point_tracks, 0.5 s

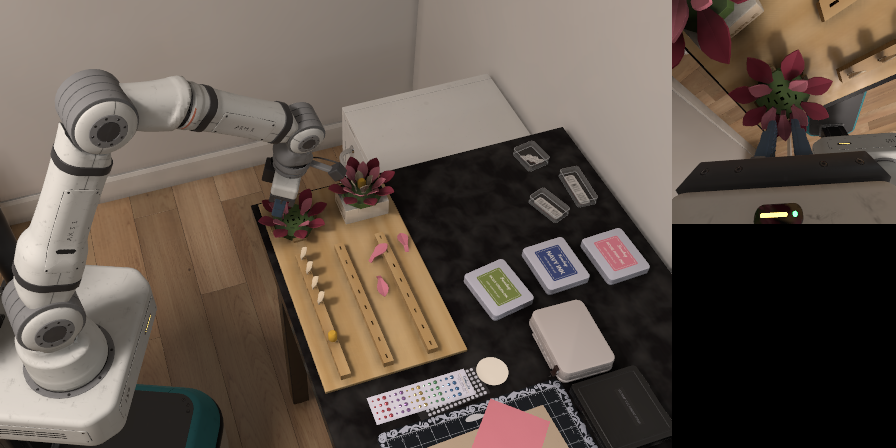R -110 -36 1598, -22 58 78, -12 78 -61, 20. Base. Camera 1258, -2 -65 -76
0: (289.1, 164.9, 1.504)
1: (279.9, 196.4, 1.610)
2: (276.5, 212.2, 1.586)
base: (0.000, 0.000, 0.000)

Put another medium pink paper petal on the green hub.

0: (288.4, 166.6, 1.507)
1: (279.7, 198.7, 1.613)
2: (276.2, 213.4, 1.590)
